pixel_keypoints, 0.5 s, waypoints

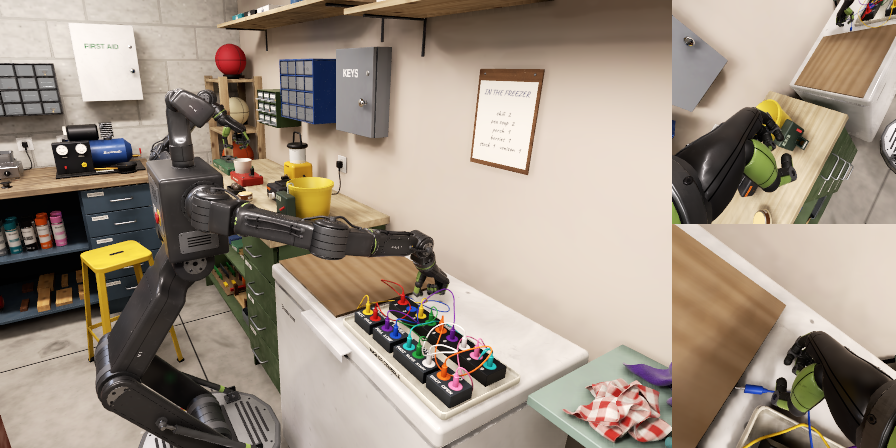R 274 225 1333, -19 92 35, 84 -4 54, 11, tips 17 28 107, 18 65 108, 6 43 74, -10 40 66, -21 39 59. L -395 -294 1715, -1 93 36, -100 -1 0, 11, tips 18 -28 106, 17 -66 108, 6 -43 74, -10 -40 66, -21 -39 59. Base. Camera 686, 0 -94 -34

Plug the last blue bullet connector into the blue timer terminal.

R593555501579609496589606499t500500500i500500500m500500500r500500500l500500500 L398343500395388500405389500t500500500i500500500m499500501r500500500l499500500 B500500500
